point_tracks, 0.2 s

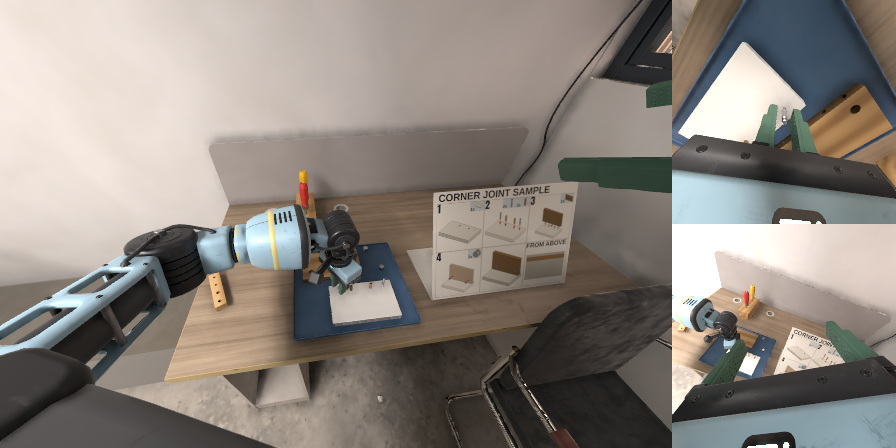R 267 -86 207, -29 -26 92, 79 -62 7, 110. L 8 171 617, 0 75 66, -63 -52 58, 20. Base. Camera 579, 0 -76 -66
0: (1033.8, 96.3, 0.096)
1: (573.4, 171.9, 0.203)
2: (671.5, 89.2, 0.211)
10: (338.4, 256.9, 0.537)
11: (333.2, 280.3, 0.628)
12: (342.5, 290.0, 0.606)
base: (0.000, 0.000, 0.000)

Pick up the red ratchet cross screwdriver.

0: (1033.2, 96.6, 0.097)
1: (573.3, 172.0, 0.203)
2: (671.3, 89.4, 0.212)
10: (338.5, 256.3, 0.536)
11: (333.2, 279.8, 0.627)
12: (342.5, 289.6, 0.604)
